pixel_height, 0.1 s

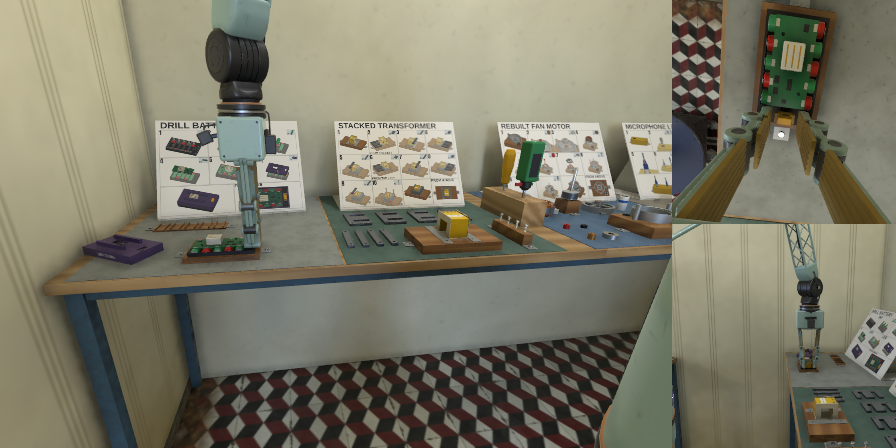R -179 249 641, 0 100 0, -15 0 99, 34. Base. Camera 294, 0 33 94, 100 -1 0

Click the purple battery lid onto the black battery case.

R246222067500501500500
